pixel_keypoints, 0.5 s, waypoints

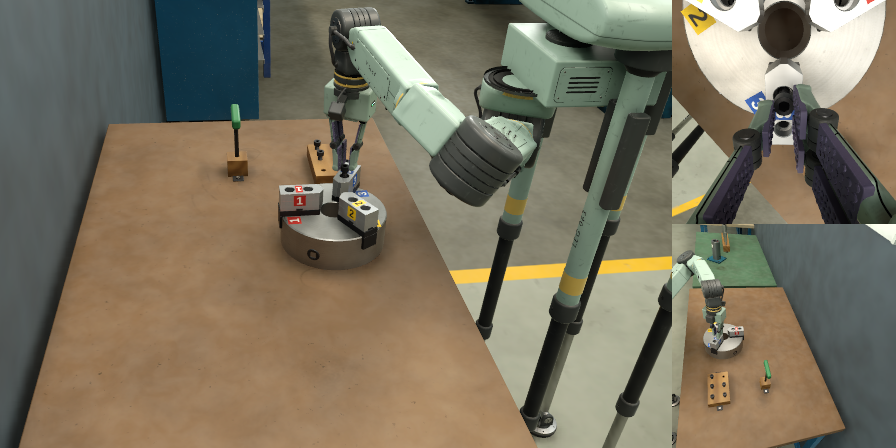R 20 -122 1223, -5 83 55, -94 -23 26, 14. Base. Camera 1544, 5 -83 -55

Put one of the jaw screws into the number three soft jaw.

R512324507520416505498408508 B500500500
